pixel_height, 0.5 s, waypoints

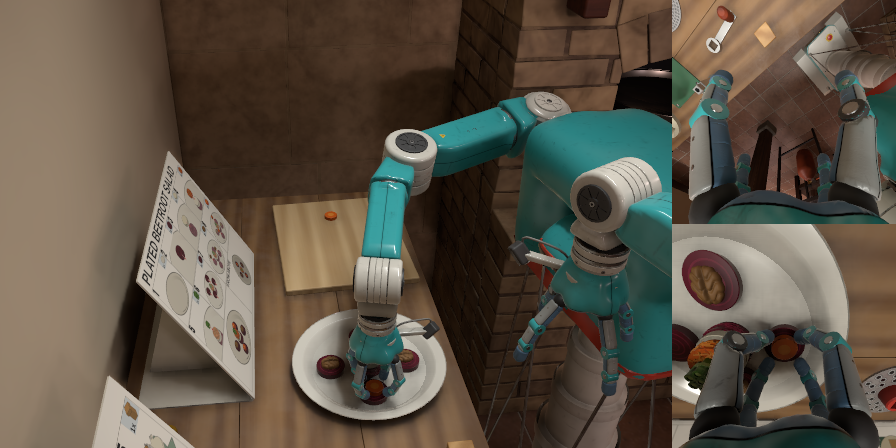R 67 803 761, 1 100 0, -62 1 -79, 36, tips 0 -24 124, 24 0 124, 0 26 124, -25 0 123. L 298 558 595, 0 100 0, -24 0 97, 126, tips 0 73 123, 73 0 123, 0 -73 123, -73 0 123. Base. Camera 835, 0 54 84, 100 0 0

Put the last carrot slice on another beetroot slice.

R372346090500499500511t500494500i506500500m500504499r494500500 L574342278500500500500 B500500500
